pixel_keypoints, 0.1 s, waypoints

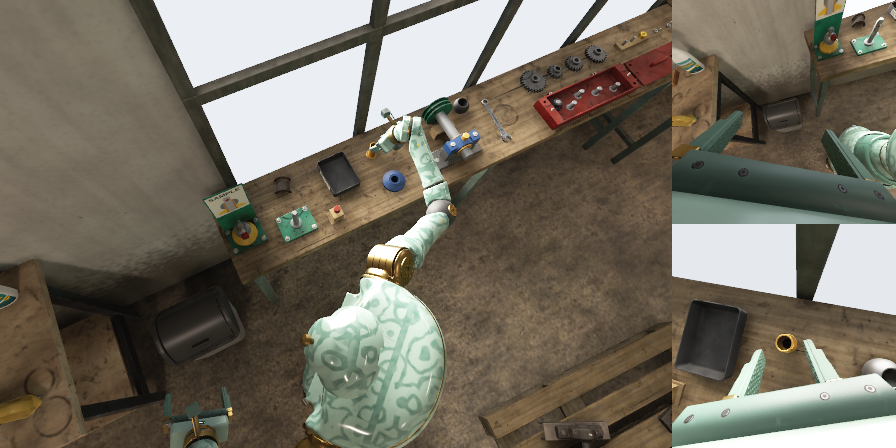R 156 -296 1442, -40 4 92, 62 -73 30, 54. L -321 399 903, -37 -30 88, 92 3 40, 110. Base. Camera 1355, 4 -33 -94

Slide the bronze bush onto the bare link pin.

R555370517532391516544372516 L364816500 B500500501
